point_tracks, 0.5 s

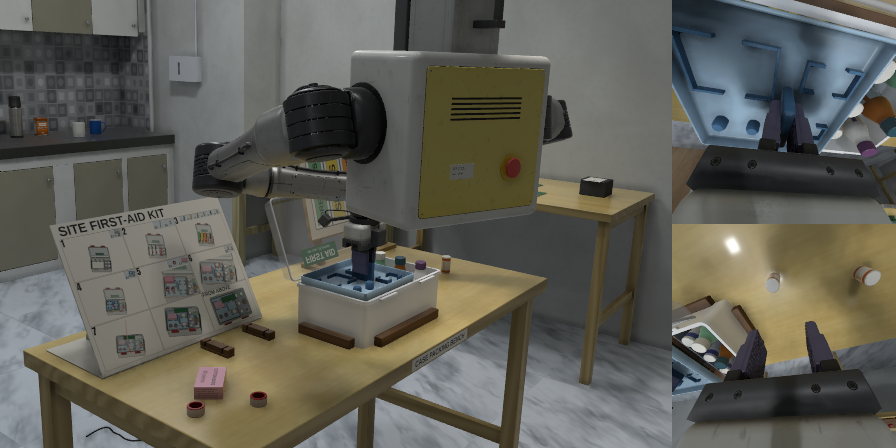R 208 -10 1849, -3 97 23, 72 -13 68, 50. L 61 96 1570, -3 97 23, 61 -17 78, 12. Base. Camera 588, 3 -97 -23
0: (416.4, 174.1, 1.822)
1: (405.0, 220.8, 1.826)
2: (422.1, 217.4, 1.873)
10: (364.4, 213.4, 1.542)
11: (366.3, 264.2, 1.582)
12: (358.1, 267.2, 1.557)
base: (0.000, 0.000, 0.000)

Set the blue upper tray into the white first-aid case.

10: (364.2, 218.5, 1.544)
11: (364.6, 269.6, 1.580)
12: (359.4, 271.6, 1.564)
